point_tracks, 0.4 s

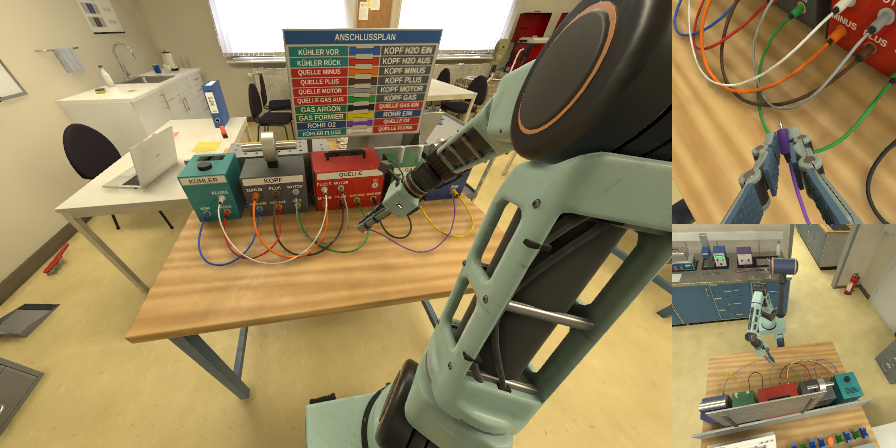R 85 0 659, -52 48 71, 37 -62 69, 13. Base. Head -9 41. Camera 547, 0 -75 -66
0: (392.5, 200.8, 0.575)
1: (362.2, 226.6, 0.648)
2: (365.4, 219.8, 0.671)
base: (0.000, 0.000, 0.000)
head: (-0.151, 0.720)

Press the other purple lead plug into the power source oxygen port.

0: (396.1, 192.1, 0.584)
1: (368.3, 213.1, 0.676)
2: (371.9, 209.9, 0.688)
head: (-0.148, 0.720)
